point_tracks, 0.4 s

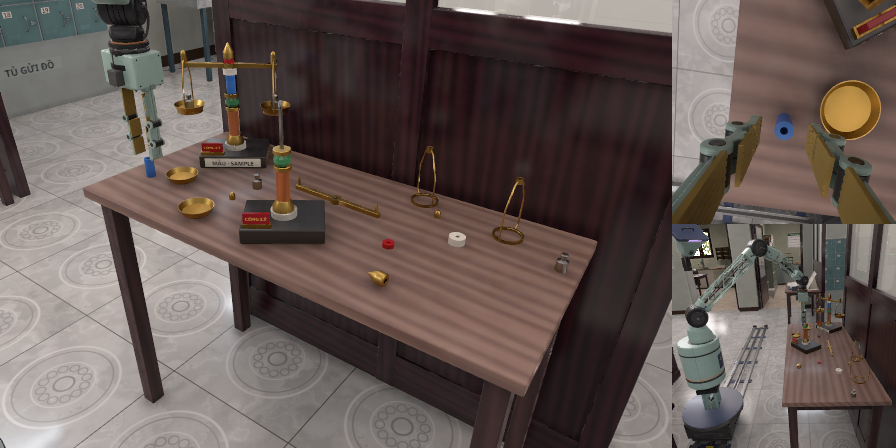R -485 -198 1364, -2 87 50, 83 29 -47, 54. Base. Camera 1365, 2 -86 -50
0: (137.8, 99.8, 1.304)
1: (136.1, 142.6, 1.382)
2: (155.2, 149.0, 1.347)
base: (0.000, 0.000, 0.000)

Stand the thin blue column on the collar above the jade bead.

0: (139.7, 111.3, 1.318)
1: (139.1, 153.4, 1.394)
2: (155.6, 159.2, 1.363)
